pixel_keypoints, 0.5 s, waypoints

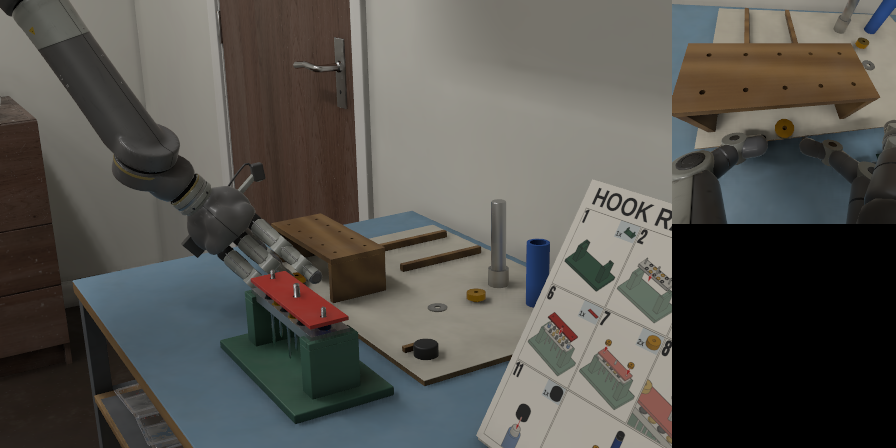R -80 76 1455, 69 62 37, 30 22 -93, 38, tips 0 -32 158, 30 124 157, 0 29 160, -30 123 159. Base. Camera 540, -5 -95 -31

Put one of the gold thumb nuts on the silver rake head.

R408508506459572508470589505t500500500i500499501m500500500r500502498
